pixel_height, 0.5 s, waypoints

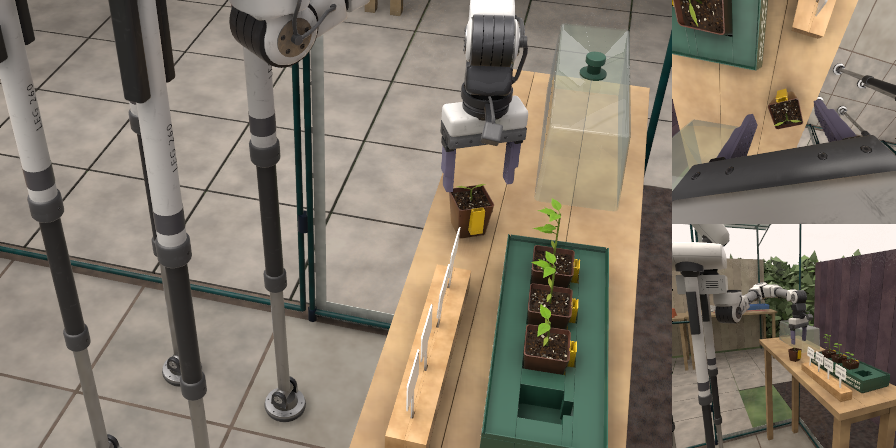R 206 838 1135, 1 100 0, -98 1 -20, 80. Base. Camera 958, 0 63 78, 100 0 0

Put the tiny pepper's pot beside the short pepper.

R478181106500498500500 B500500500
